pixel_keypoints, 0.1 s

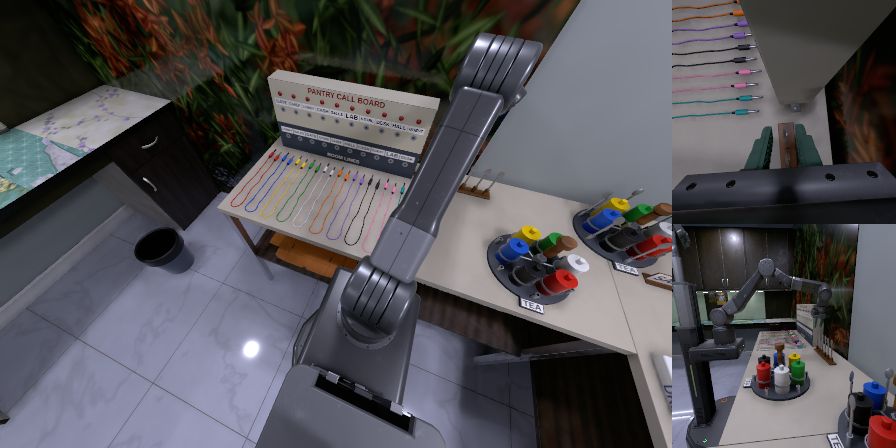R 399 -283 831, -41 38 83, 35 -77 53, 28. Base. Camera 699, 0 -57 -82

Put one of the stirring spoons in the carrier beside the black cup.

R634350506 B500500500
